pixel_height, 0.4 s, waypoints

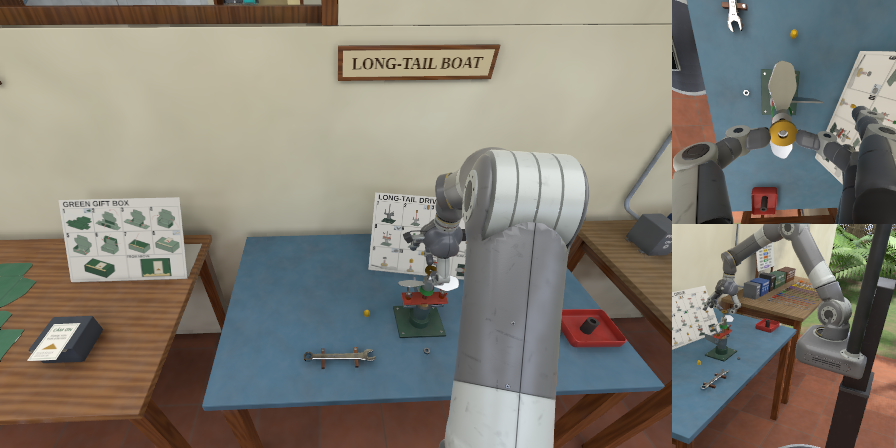R 274 676 632, 0 100 6, -4 -6 100, 30, tips 0 -29 158, 30 97 176, 0 24 161, -30 95 176. Base. Camera 926, 0 63 78, 100 0 0

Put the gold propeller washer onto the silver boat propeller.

R429274229500500500486t500504498i500500500m500494497r500500500 B500500500
